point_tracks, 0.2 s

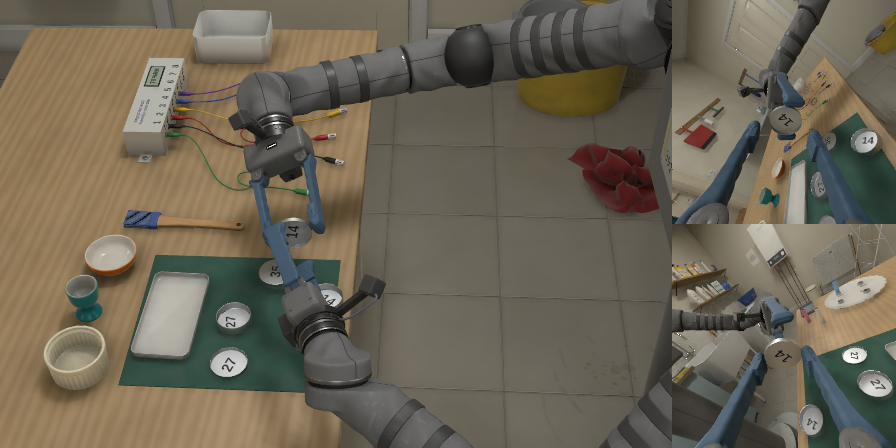R -61 9 1531, 19 83 -52, -89 37 26, 55. L -65 42 1494, -27 -60 75, 44 62 65, 74. Camera 1238, -4 -72 -69
0: (280.0, 162.9, 1.594)
1: (316.1, 219.8, 1.522)
2: (270.8, 238.5, 1.541)
10: (310.6, 308.8, 1.404)
11: (304.4, 272.0, 1.524)
12: (273.3, 232.6, 1.463)

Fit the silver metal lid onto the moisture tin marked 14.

0: (281.0, 153.6, 1.593)
1: (316.0, 218.1, 1.538)
2: (275.7, 232.4, 1.557)
10: (310.7, 315.8, 1.395)
11: (304.4, 278.2, 1.516)
12: (273.1, 238.8, 1.454)
